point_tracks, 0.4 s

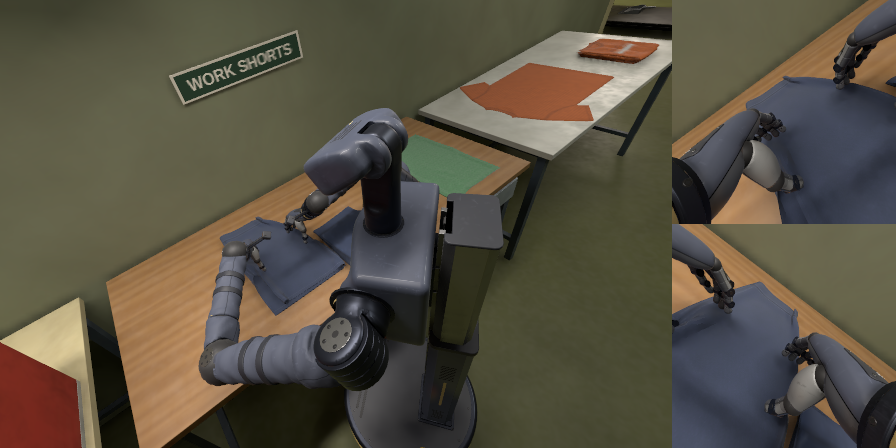R -148 41 1179, -1 77 64, -74 -43 52, 75, tips 15 2 125, 21 92 125, 4 92 126, -12 92 121, -28 94 107. L -277 127 1121, 27 59 76, 48 61 -64, 75, tips 15 -2 124, 21 -92 125, 4 -92 125, -12 -92 122, -27 -91 108. Base. Camera 1013, -16 -71 -69
0: (293.4, 208.6, 1.103)
1: (304.6, 239.6, 1.155)
2: (287.7, 228.3, 1.204)
3: (0.015, 0.002, 0.125)
4: (0.021, 0.092, 0.125)
5: (0.004, 0.092, 0.126)
6: (-0.012, 0.092, 0.121)
7: (-0.028, 0.094, 0.107)
10: (241.5, 240.2, 1.030)
11: (262.6, 267.5, 1.091)
12: (254.1, 249.6, 1.152)
13: (0.015, -0.002, 0.124)
14: (0.021, -0.092, 0.125)
15: (0.004, -0.092, 0.125)
16: (-0.012, -0.092, 0.122)
17: (-0.027, -0.091, 0.108)
base: (0.000, 0.000, 0.000)

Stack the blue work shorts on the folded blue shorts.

0: (288.9, 209.9, 1.103)
1: (300.6, 240.8, 1.155)
2: (283.4, 229.7, 1.203)
3: (0.015, 0.001, 0.124)
5: (0.003, 0.092, 0.126)
6: (-0.012, 0.092, 0.122)
7: (-0.028, 0.094, 0.108)
10: (237.1, 242.0, 1.026)
11: (258.6, 269.1, 1.088)
12: (250.0, 251.3, 1.148)
17: (-0.028, -0.094, 0.107)
base: (-0.008, 0.000, -0.026)
